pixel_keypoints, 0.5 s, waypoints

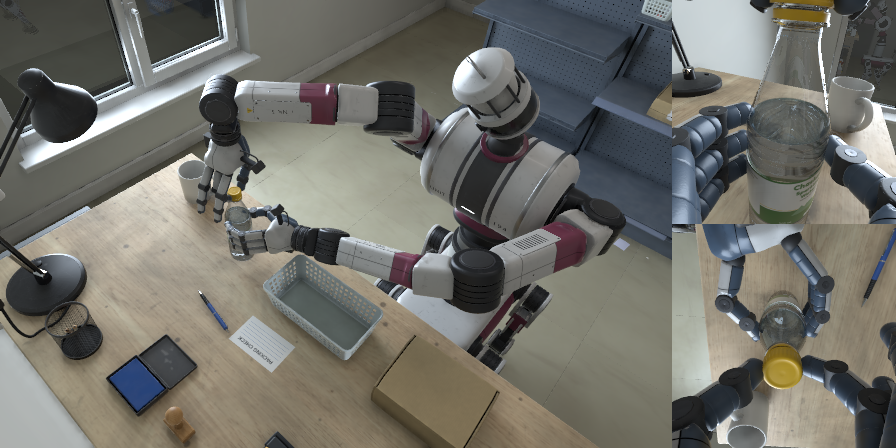R -225 -72 1087, -5 68 74, -53 60 -59, 24, tips 0 -23 144, 23 78 145, 0 19 146, -23 78 145. L -225 -1 1161, -93 -22 31, 37 -67 64, 51, tips 0 36 144, 23 -31 146, 0 -32 146, -23 -32 146. Camera 979, 4 -67 -74

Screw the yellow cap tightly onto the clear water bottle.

R392386500403445495392454506t500527488i500500500m500460477r500500500 L449515500409486496398510504t500476494i500513497m500514497r500513497
